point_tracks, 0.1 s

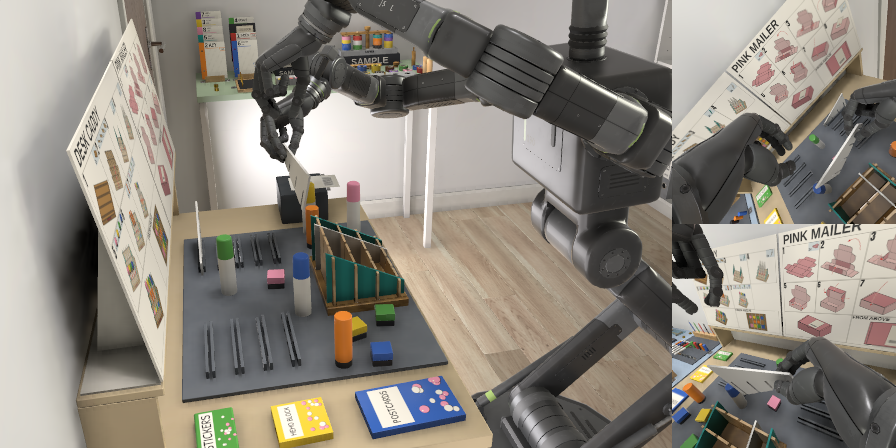R -94 -133 1261, 13 94 -31, -96 4 -28, 0, tips 15 40 124, 23 54 125, 7 54 125, -10 42 56, -22 42 51. L -85 -189 1098, 2 90 44, 100 1 -6, 14, tips 15 -32 125, 23 -62 125, 6 -61 126, -10 -40 66, -21 -39 59. Base. Camera 676, -2 -90 -44
0: (278.8, 96.8, 1.299)
1: (290.4, 152.7, 1.264)
2: (280.0, 152.8, 1.258)
3: (0.015, 0.040, 0.124)
4: (0.023, 0.054, 0.125)
5: (0.007, 0.054, 0.125)
6: (-0.010, 0.042, 0.056)
7: (-0.022, 0.042, 0.051)
10: (279.5, 33.4, 1.046)
11: (293.6, 108.1, 1.097)
12: (273.1, 108.0, 1.099)
13: (0.015, -0.032, 0.125)
14: (0.023, -0.062, 0.125)
15: (0.006, -0.061, 0.126)
16: (-0.010, -0.040, 0.066)
17: (-0.021, -0.039, 0.059)
base: (0.000, 0.000, 0.000)

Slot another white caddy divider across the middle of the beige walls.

0: (288.0, 104.1, 1.302)
1: (294.5, 157.6, 1.253)
2: (283.8, 157.4, 1.251)
3: (0.017, 0.056, 0.118)
4: (0.022, 0.046, 0.123)
5: (0.006, 0.048, 0.122)
7: (-0.021, 0.042, 0.050)
10: (279.5, 33.5, 1.046)
11: (293.5, 108.1, 1.097)
12: (273.2, 108.1, 1.099)
17: (-0.021, -0.040, 0.059)
